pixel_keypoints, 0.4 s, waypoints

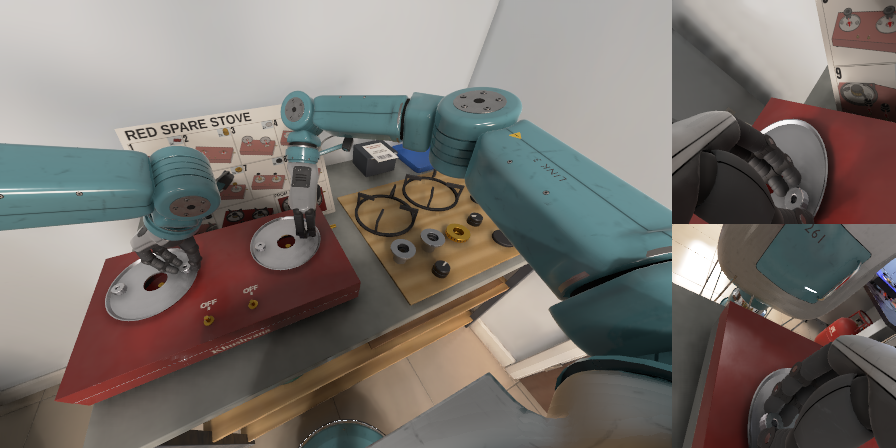R -57 7 489, 0 70 72, -12 71 -69, 11, tips 15 32 124, 24 58 125, 6 59 126. L -287 77 422, 0 70 71, 100 1 -1, 22, tips 15 -28 125, 23 -65 126, 7 -65 126. Base. Head -23 46. Camera 1275, 0 -70 -72

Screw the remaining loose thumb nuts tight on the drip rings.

R468436504475500496473509512t501514496i499494498m499492496 L310492502353559502343559501t500494500i500506500m500506500 B500500500 E501500
